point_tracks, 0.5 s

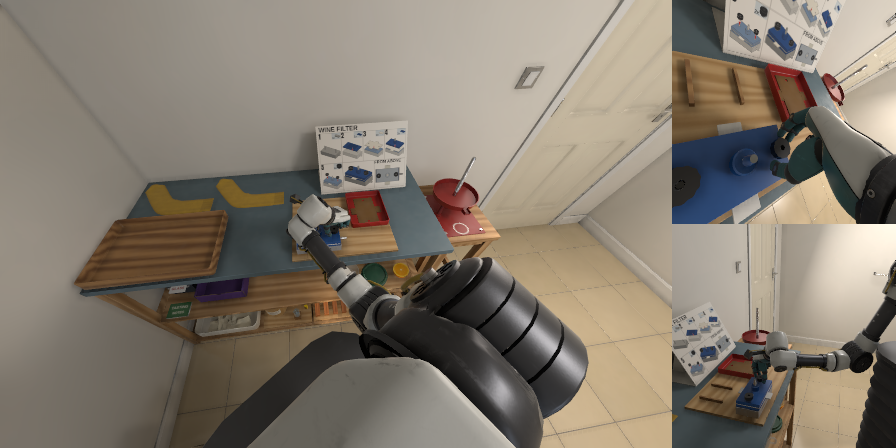R -7 19 832, 1 65 76, 61 -60 51, 38, tips 15 20 124, 24 73 125, 6 73 125, -10 42 60, -22 40 55. Base. Head -41 50. Camera 1539, 0 -64 -76
0: (332.7, 205.1, 0.741)
1: (328.4, 233.0, 0.817)
2: (337.9, 223.4, 0.847)
3: (0.015, 0.020, 0.124)
4: (0.024, 0.073, 0.125)
5: (0.006, 0.073, 0.125)
6: (-0.010, 0.042, 0.060)
7: (-0.022, 0.040, 0.055)
base: (0.000, 0.000, 0.000)
head: (-0.711, 0.868)

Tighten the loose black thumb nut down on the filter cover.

0: (333.0, 204.9, 0.741)
1: (336.7, 233.5, 0.815)
2: (330.3, 222.5, 0.850)
3: (0.014, 0.019, 0.124)
4: (0.023, 0.073, 0.125)
6: (-0.010, 0.040, 0.066)
7: (-0.022, 0.040, 0.059)
base: (0.000, 0.000, 0.001)
